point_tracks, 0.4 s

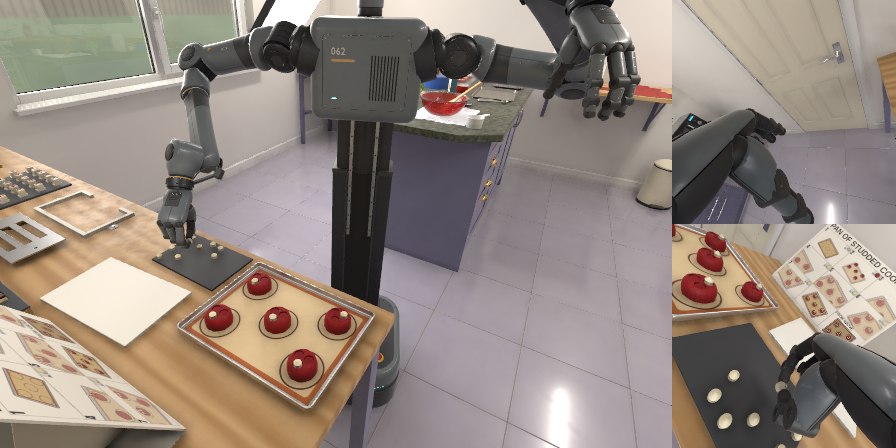R -377 50 894, -1 85 53, -10 52 -85, 2, tips 17 31 107, 25 55 109, 6 44 65, -13 42 58. L 384 -202 575, -3 85 53, -11 -53 84, 96, tips 17 13 122, 29 -106 123, 6 -107 125, -18 -107 121. Base. Camera 572, 2 -85 -53
0: (175.1, 200.6, 0.831)
1: (187.9, 240.1, 0.904)
2: (183.9, 245.0, 0.885)
3: (0.017, 0.031, 0.107)
4: (0.025, 0.055, 0.109)
5: (0.006, 0.044, 0.065)
6: (-0.013, 0.042, 0.058)
10: (603.4, 13.1, 0.511)
11: (549.1, 91.0, 0.624)
12: (597.1, 108.1, 0.526)
13: (0.017, 0.013, 0.122)
14: (0.029, -0.106, 0.123)
15: (0.006, -0.107, 0.125)
16: (-0.018, -0.107, 0.121)
base: (0.000, 0.000, 0.000)

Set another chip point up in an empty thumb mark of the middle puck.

0: (195.7, 208.6, 0.769)
1: (207.0, 250.5, 0.841)
2: (204.5, 255.6, 0.824)
3: (0.018, 0.037, 0.106)
4: (0.024, 0.049, 0.106)
5: (0.006, 0.045, 0.064)
6: (-0.013, 0.043, 0.056)
10: (603.9, 13.4, 0.510)
11: (549.4, 91.3, 0.623)
12: (597.5, 108.5, 0.526)
